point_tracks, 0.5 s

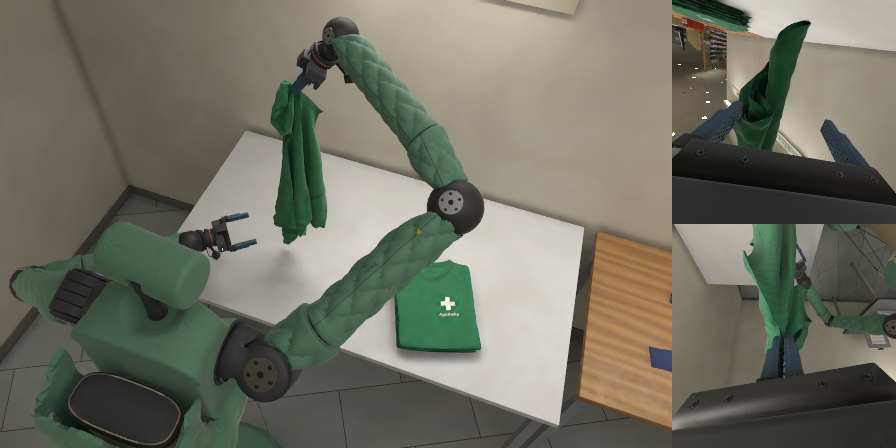R -105 -359 1485, -56 41 72, -8 83 -55, 4. L -304 16 1970, 95 -24 21, -32 -76 56, 110. Base. Camera 2609, 2 -60 -80
0: (319.8, 58.5, 1.399)
1: (295.7, 83.6, 1.492)
2: (294.6, 90.0, 1.479)
10: (214.1, 236.0, 1.945)
11: (243.9, 213.6, 2.006)
12: (252.6, 242.1, 1.933)
base: (0.000, 0.000, 0.000)

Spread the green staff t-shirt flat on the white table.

0: (316.8, 57.5, 1.395)
1: (294.7, 83.2, 1.490)
2: (295.8, 89.7, 1.482)
10: (210.1, 233.0, 1.924)
11: (240.5, 210.4, 1.985)
12: (248.8, 239.1, 1.911)
